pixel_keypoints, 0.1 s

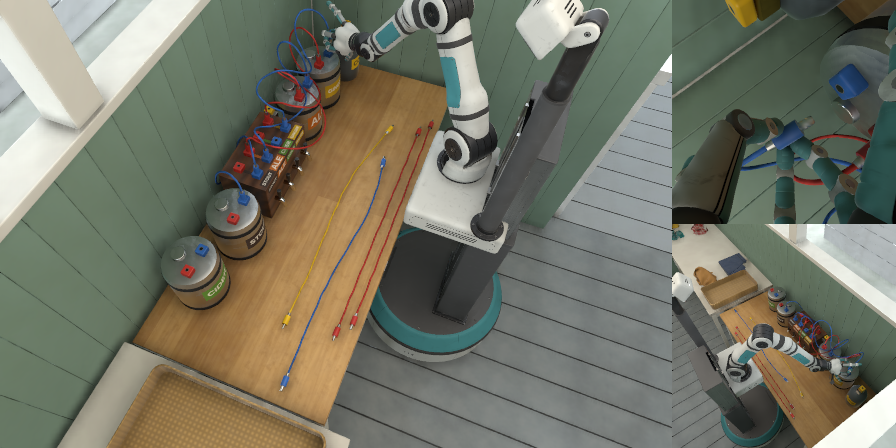R -23 -677 1701, -58 -45 68, -77 57 -28, 13, tips 0 -14 145, 112 -36 129, 7 13 145, -7 12 145, -94 -30 143. Base. Camera 1395, 0 -51 -86

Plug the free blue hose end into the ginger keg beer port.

R514241524496220514487228513t500534471i500500500m485472477r515474478l500500500 B500500500
